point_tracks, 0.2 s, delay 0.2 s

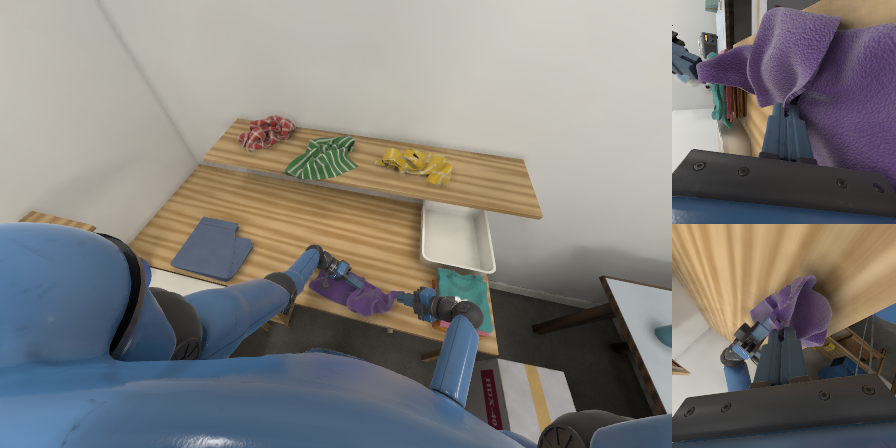R 233 262 809, -58 5 81, 22 97 10, 4. L 93 247 921, 80 58 15, -41 35 84, 3. Base. Camera 1716, 0 -57 -82
0: (432.0, 304.9, 0.711)
1: (400.1, 293.5, 0.808)
2: (401.4, 300.0, 0.810)
10: (334.2, 267.7, 0.904)
11: (356.6, 284.4, 0.931)
12: (359.4, 283.7, 0.912)
base: (0.000, 0.000, 0.000)

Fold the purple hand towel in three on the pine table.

0: (432.2, 304.8, 0.709)
1: (400.2, 293.1, 0.806)
2: (401.5, 299.7, 0.808)
10: (333.9, 267.3, 0.899)
11: (356.4, 283.9, 0.928)
12: (359.3, 283.2, 0.907)
